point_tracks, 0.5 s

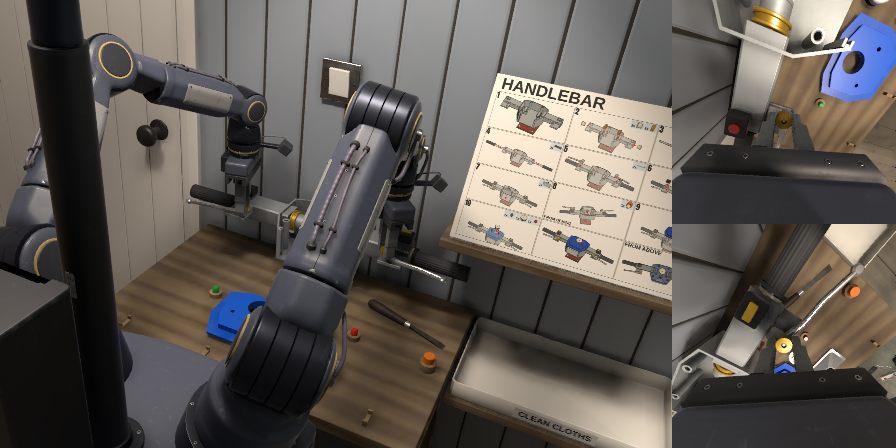R 100 48 1282, -9 86 50, 28 50 -82, 23. L -202 -43 1387, -9 86 50, -17 48 -86, 22. Base. Camera 850, 9 -86 -50
0: (393.4, 193.8, 1.222)
1: (381.7, 241.2, 1.300)
2: (389.0, 252.7, 1.265)
10: (242.9, 152.4, 1.327)
11: (238.8, 207.8, 1.368)
12: (244.5, 198.9, 1.405)
base: (0.000, 0.000, 0.000)

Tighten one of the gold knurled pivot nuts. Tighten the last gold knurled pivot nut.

0: (393.6, 194.0, 1.223)
1: (388.8, 245.6, 1.289)
2: (382.0, 248.7, 1.277)
10: (242.5, 152.7, 1.327)
11: (236.9, 203.8, 1.385)
12: (246.1, 203.1, 1.391)
